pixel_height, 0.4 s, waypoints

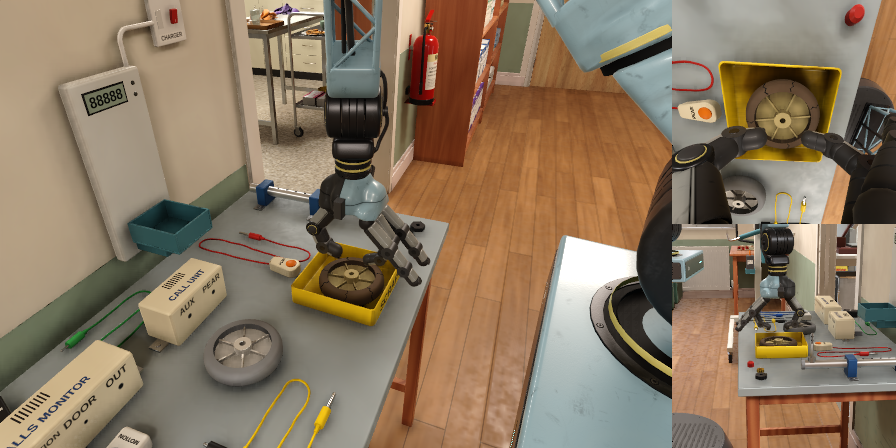R 22 487 656, 0 100 -1, 91 0 -41, 41, tips 0 -33 158, 30 125 157, 0 31 160, -30 125 157. Camera 563, -1 53 85, 100 2 0

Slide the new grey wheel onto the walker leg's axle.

R324255112501493500499t500500501i500500500m500500500r500501499
